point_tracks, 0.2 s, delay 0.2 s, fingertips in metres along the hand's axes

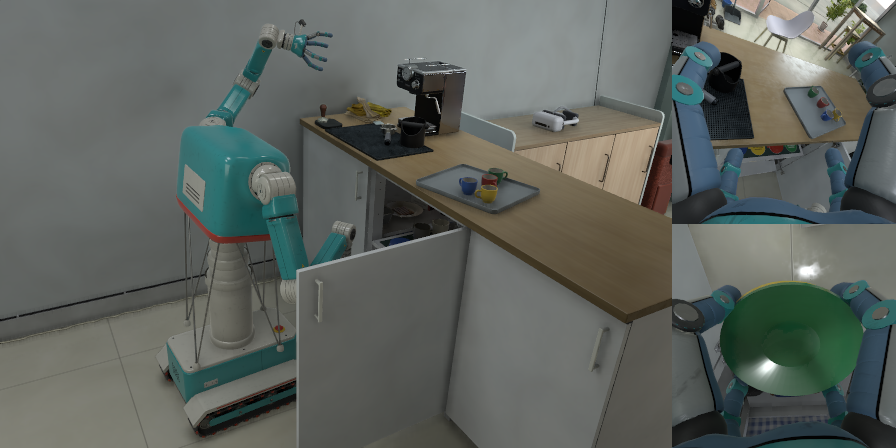R 19 221 2093, -3 90 43, 35 -39 85, 88, tips 0 -50 123, 52 0 123, 0 52 123, -48 0 123. L -41 -641 2198, 96 23 16, 28 -76 -59, 120, tips 0 67 123, 66 0 123, 0 -66 123, -67 0 123. Base. Camera 1618, 3 -90 -43
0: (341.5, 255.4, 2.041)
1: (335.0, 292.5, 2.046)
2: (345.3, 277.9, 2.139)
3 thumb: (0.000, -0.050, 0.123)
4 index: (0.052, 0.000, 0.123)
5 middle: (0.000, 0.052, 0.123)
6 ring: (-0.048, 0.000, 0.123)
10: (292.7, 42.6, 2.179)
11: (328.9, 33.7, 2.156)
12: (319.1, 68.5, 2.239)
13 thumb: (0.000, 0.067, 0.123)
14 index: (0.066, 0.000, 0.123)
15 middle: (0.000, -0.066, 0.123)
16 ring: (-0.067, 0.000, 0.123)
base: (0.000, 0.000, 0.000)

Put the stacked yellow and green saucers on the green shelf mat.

0: (341.5, 255.4, 2.041)
1: (335.7, 291.5, 2.052)
2: (344.6, 278.8, 2.132)
3 thumb: (0.000, -0.046, 0.123)
4 index: (0.046, -0.002, 0.123)
5 middle: (-0.001, 0.046, 0.124)
6 ring: (-0.040, -0.003, 0.123)
10: (292.6, 42.5, 2.179)
11: (328.8, 33.6, 2.156)
12: (319.0, 68.4, 2.239)
14 index: (0.067, 0.000, 0.123)
15 middle: (0.000, -0.067, 0.123)
16 ring: (-0.066, 0.000, 0.123)
base: (0.017, 0.000, 0.006)
